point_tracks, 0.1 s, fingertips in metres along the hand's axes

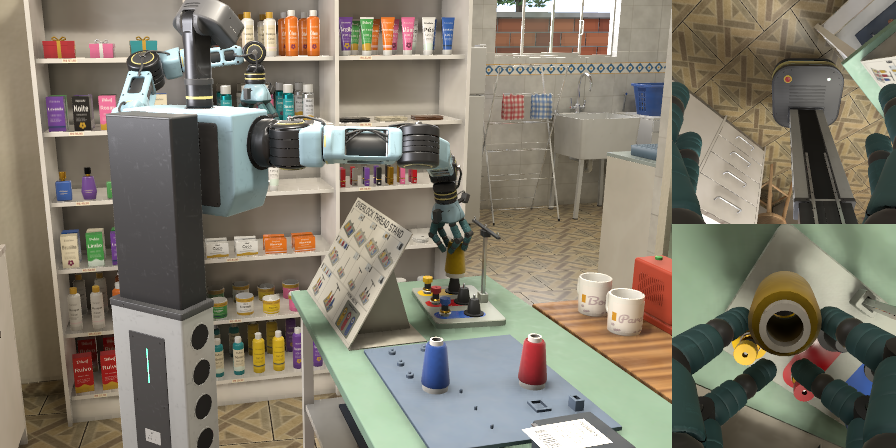R 309 61 1931, 16 91 37, 69 17 -70, 38, tips 19 -26 131, 19 28 131, -19 12 127, -19 -13 128. L -231 -273 2096, 0 97 24, 87 11 -48, 112, tips 19 66 131, 19 -66 131, -19 -66 131, -19 66 131. Base. Camera 672, -1 -97 -24
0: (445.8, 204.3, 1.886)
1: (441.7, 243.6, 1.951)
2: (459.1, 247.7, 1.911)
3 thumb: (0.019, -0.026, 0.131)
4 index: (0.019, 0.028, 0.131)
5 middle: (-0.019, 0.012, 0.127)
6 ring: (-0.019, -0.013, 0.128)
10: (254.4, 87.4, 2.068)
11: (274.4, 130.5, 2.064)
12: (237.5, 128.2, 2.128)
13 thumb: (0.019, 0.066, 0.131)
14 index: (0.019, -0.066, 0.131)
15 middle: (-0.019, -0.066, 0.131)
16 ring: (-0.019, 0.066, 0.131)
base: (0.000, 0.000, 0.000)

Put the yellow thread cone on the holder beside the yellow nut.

0: (445.5, 206.7, 1.887)
1: (443.7, 246.4, 1.947)
2: (456.7, 249.5, 1.917)
3 thumb: (0.019, -0.016, 0.129)
4 index: (0.019, 0.012, 0.127)
5 middle: (-0.019, 0.012, 0.128)
6 ring: (-0.019, -0.012, 0.128)
10: (254.3, 87.4, 2.068)
11: (274.3, 130.5, 2.064)
12: (237.4, 128.2, 2.128)
